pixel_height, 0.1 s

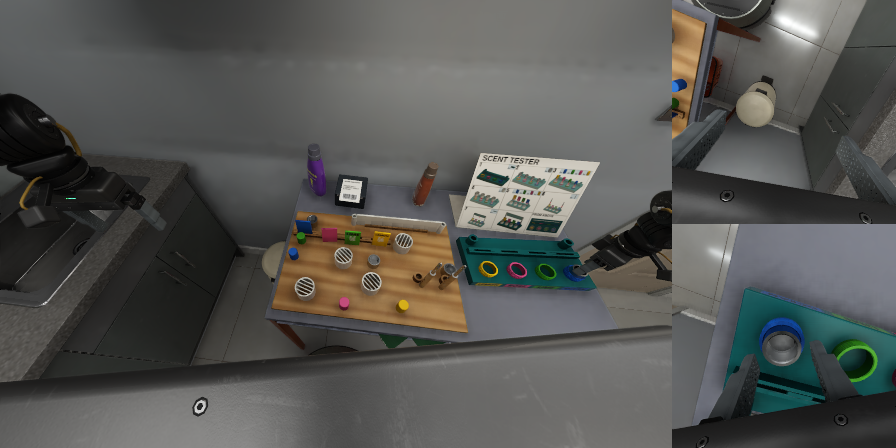R 753 629 283, 0 100 0, -89 0 -47, 51. L -421 374 261, 0 100 0, -100 0 -3, 110. Base. Camera 711, 0 82 57, 100 0 0

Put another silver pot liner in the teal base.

R582261109500499500503 L128223337 B500500500
